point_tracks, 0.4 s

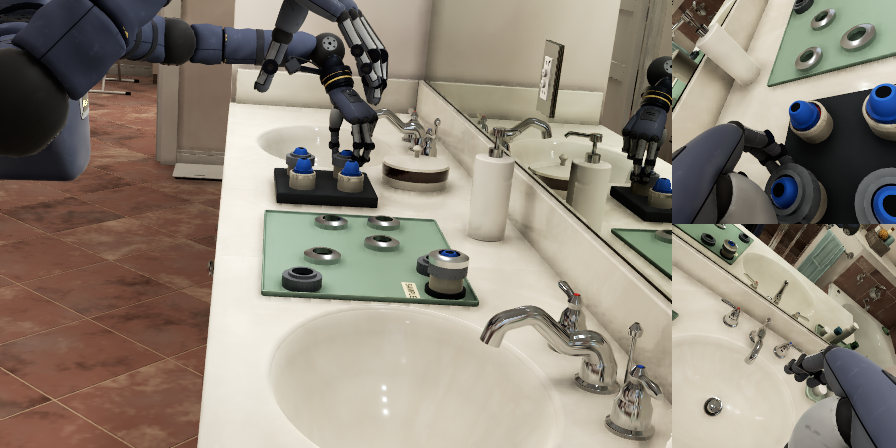R -19 -148 1026, -8 95 29, 100 8 2, 96, tips 15 -12 123, 21 106 124, 4 106 125, -13 107 122, -28 104 102. L 22 -134 1915, -8 95 29, -64 -27 72, 50, tips 16 -14 124, 24 -79 125, 6 -79 125, -10 -42 56, -22 -41 51. Base. Camera 497, 8 -95 -29
0: (325.7, -30.9, 0.991)
1: (262.8, 80.4, 1.025)
2: (371.0, 89.2, 1.027)
3: (0.015, -0.012, 0.123)
4: (0.021, 0.106, 0.124)
5: (0.004, 0.106, 0.125)
6: (-0.013, 0.107, 0.122)
7: (-0.028, 0.104, 0.102)
10: (350.8, 96.1, 1.880)
11: (334.6, 151.9, 1.940)
12: (357.3, 159.7, 1.889)
13: (0.016, -0.014, 0.124)
14: (0.024, -0.079, 0.125)
15: (0.006, -0.079, 0.125)
16: (-0.010, -0.042, 0.056)
17: (-0.022, -0.041, 0.051)
base: (0.000, 0.000, 0.000)

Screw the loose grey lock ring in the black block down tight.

0: (325.8, -30.4, 0.991)
1: (262.8, 80.8, 1.025)
2: (371.0, 89.7, 1.027)
10: (350.9, 95.8, 1.879)
11: (341.3, 152.2, 1.939)
12: (350.5, 158.8, 1.890)
13: (0.016, -0.029, 0.122)
14: (0.023, -0.071, 0.124)
15: (0.007, -0.071, 0.123)
16: (-0.010, -0.044, 0.055)
17: (-0.022, -0.042, 0.051)
